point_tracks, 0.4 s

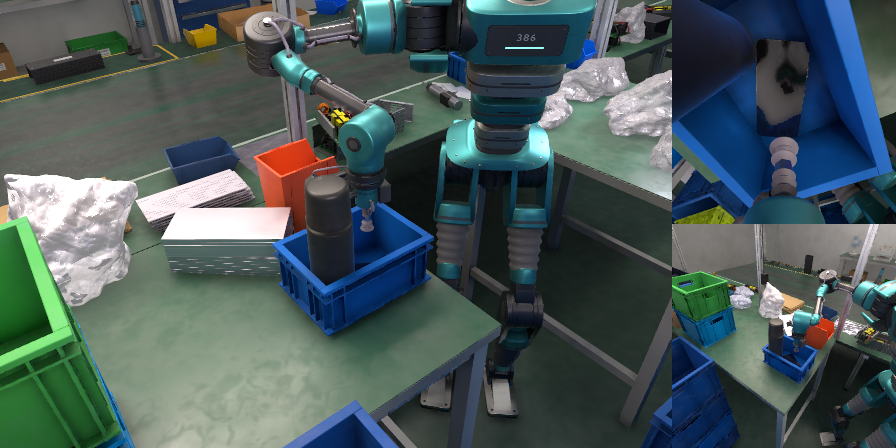R 57 7 959, 6 82 57, -37 -52 77, 40. Camera 1447, -5 -81 -58
0: (364.5, 169.3, 0.891)
1: (373.1, 235.6, 0.936)
2: (359.5, 218.5, 0.983)

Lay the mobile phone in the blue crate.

0: (363.1, 111.6, 0.828)
1: (372.3, 185.6, 0.874)
2: (357.9, 169.7, 0.920)
